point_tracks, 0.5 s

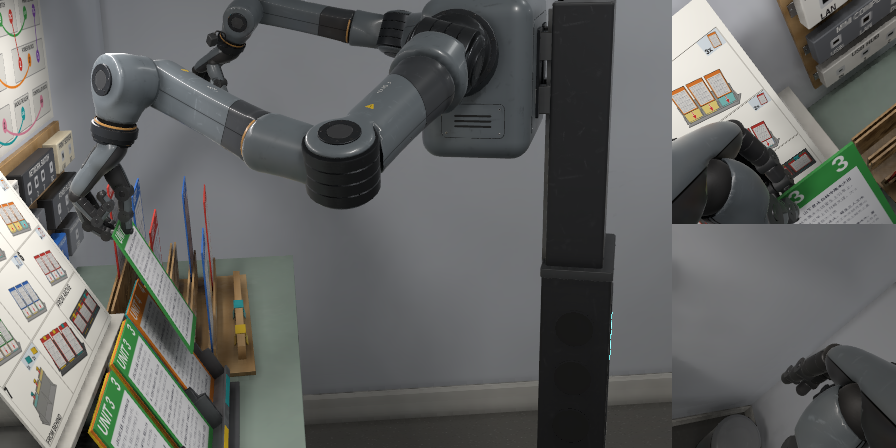R -283 -274 2151, 4 96 28, -75 -16 64, 96, tips 17 -13 122, 29 106 123, 6 107 125, -18 107 121. L -314 5 1389, 39 86 34, 92 -39 -6, 0, tips 17 -41 123, 24 -55 124, 6 -54 124, -14 -42 56. Base. Camera 689, -4 -96 -28
0: (206.0, 48.5, 2.117)
1: (227.3, 104.1, 2.113)
2: (193.2, 100.0, 2.188)
3: (0.017, -0.013, 0.122)
4: (0.029, 0.106, 0.123)
5: (0.006, 0.107, 0.125)
6: (-0.018, 0.107, 0.121)
10: (81.2, 154.0, 1.348)
11: (126.8, 223.6, 1.388)
12: (114.4, 228.9, 1.390)
13: (0.017, -0.041, 0.123)
14: (0.024, -0.055, 0.124)
15: (0.006, -0.054, 0.124)
16: (-0.014, -0.042, 0.056)
base: (0.000, 0.000, 0.000)

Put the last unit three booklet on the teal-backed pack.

0: (206.1, 48.5, 2.117)
1: (227.4, 104.1, 2.114)
2: (193.4, 100.0, 2.188)
10: (77.9, 167.5, 1.341)
11: (123.5, 237.4, 1.380)
12: (111.0, 242.7, 1.381)
13: (0.022, -0.072, 0.106)
14: (0.023, -0.038, 0.116)
15: (0.006, -0.039, 0.115)
16: (-0.013, -0.042, 0.056)
